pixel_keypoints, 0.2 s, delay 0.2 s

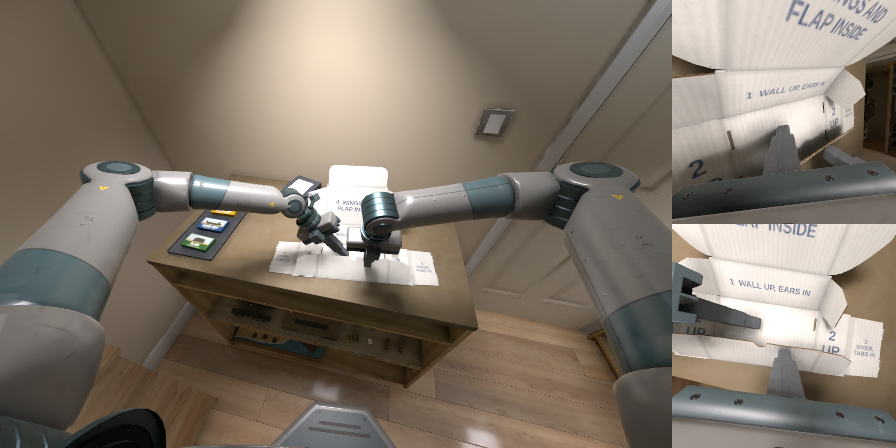R 95 115 671, 2 52 85, 99 7 -7, 0. L 30 100 747, 58 61 54, 81 -36 -47, 0. Base. Camera 612, 0 -71 -70

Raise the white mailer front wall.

R542553382531583392539584392 L487515510511546506504549512 B500500500
